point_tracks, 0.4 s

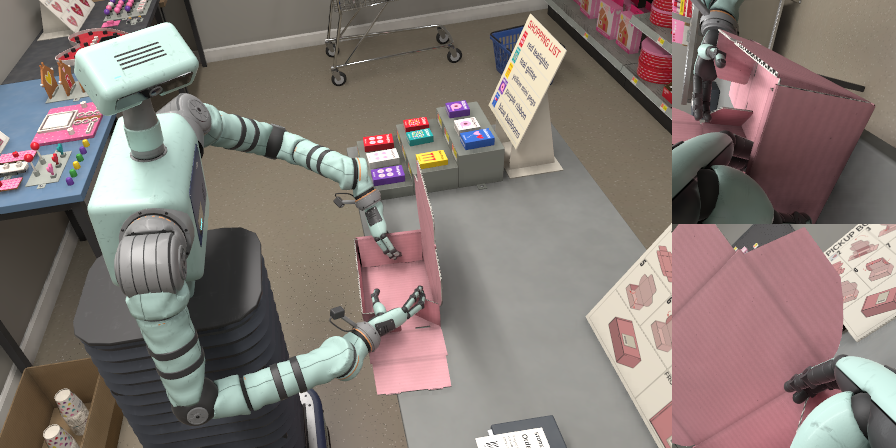R 132 146 1314, 19 -60 78, 96 -6 -28, 81, tips 13 -5 103, 18 90 104, 3 90 105. L 139 51 1494, 57 57 60, -9 -68 73, 32, tips 13 -29 105, 18 -75 105, 3 -73 106. Base. Camera 1832, -12 -77 -63
0: (389.4, 332.0, 1.221)
1: (373.4, 291.7, 1.329)
2: (419.4, 290.1, 1.300)
3: (0.013, -0.005, 0.103)
4: (0.018, 0.090, 0.104)
5: (0.003, 0.090, 0.105)
10: (365.2, 215.9, 1.422)
11: (390.0, 236.6, 1.513)
12: (393.4, 251.4, 1.475)
13: (0.013, -0.029, 0.105)
14: (0.018, -0.075, 0.105)
15: (0.003, -0.073, 0.106)
base: (0.000, 0.000, 0.000)

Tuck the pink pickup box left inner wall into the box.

0: (389.4, 333.3, 1.224)
1: (373.6, 292.5, 1.331)
2: (419.6, 291.4, 1.302)
3: (0.012, -0.006, 0.103)
5: (-0.001, 0.090, 0.105)
10: (365.3, 212.3, 1.433)
11: (391.2, 237.5, 1.514)
12: (393.3, 249.3, 1.479)
13: (0.013, -0.036, 0.104)
14: (0.017, -0.073, 0.105)
15: (0.003, -0.072, 0.106)
base: (0.000, 0.000, 0.001)
